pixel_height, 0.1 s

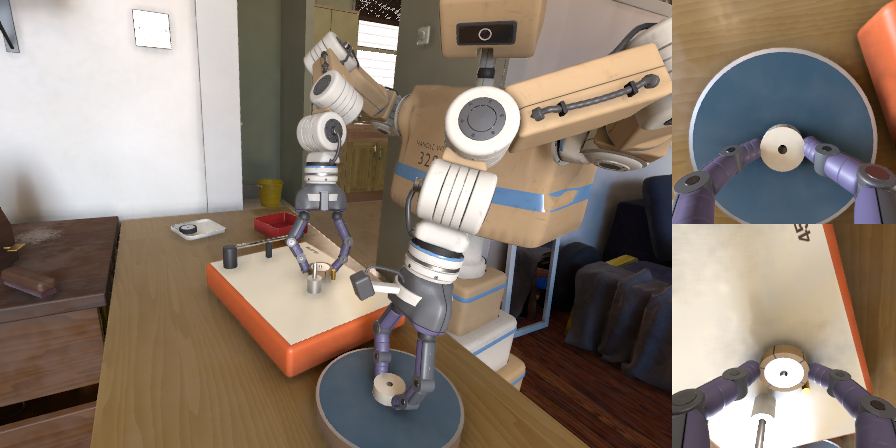R -13 285 609, 4 98 -21, 98 0 19, 38, tips 0 -28 146, 0 27 146. L 82 318 356, -20 98 -6, -32 0 95, 29, tips 0 22 145, 0 -24 146. Base. Camera 356, 2 32 95, 100 -5 0

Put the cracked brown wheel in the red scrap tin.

R319262073500500500485t500509498i500486496 L389382037500500500485t500479491i500530487 B500500500
